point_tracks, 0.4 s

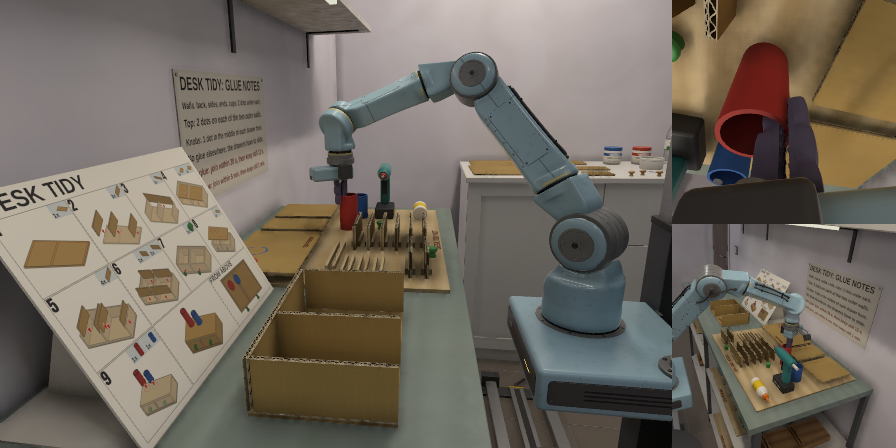R 14 -63 1213, 3 96 26, -94 11 -31, 3. Base. Camera 1205, -3 -96 -26
0: (339.4, 151.0, 1.181)
1: (344.8, 197.8, 1.216)
2: (336.2, 198.6, 1.209)
base: (0.000, 0.000, 0.000)

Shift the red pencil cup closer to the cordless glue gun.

0: (344.0, 143.2, 1.179)
1: (348.7, 190.3, 1.214)
2: (341.4, 191.0, 1.207)
